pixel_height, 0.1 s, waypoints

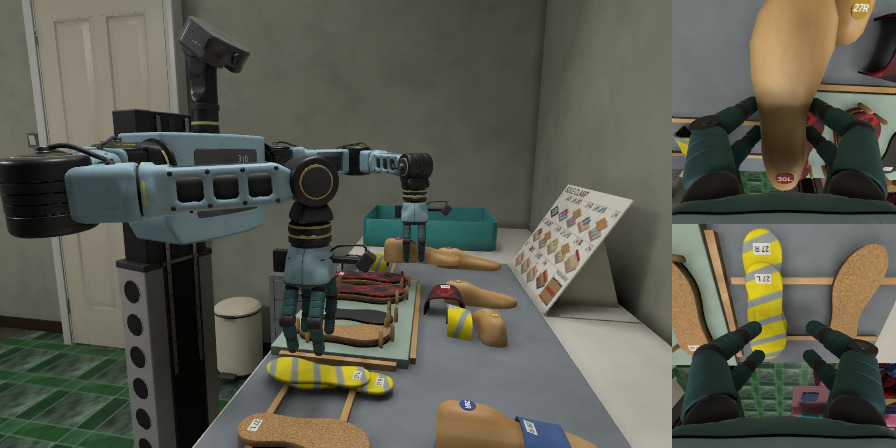R -36 258 563, 0 100 1, -21 1 -98, 45, tips 18 -31 131, 19 31 131, -19 30 131, -19 -31 131. L 199 257 1041, 1 100 0, -18 0 -98, 46, tips 18 30 130, 19 -32 131, -19 -31 131, -19 31 131. Base. Camera 366, 0 17 99, 100 0 0

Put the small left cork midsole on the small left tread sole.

R299348112499497500501t500500500i500500500m500500500r500500500 L385248120500500501486t500480494i500533488m500531488r500468488 B500500500
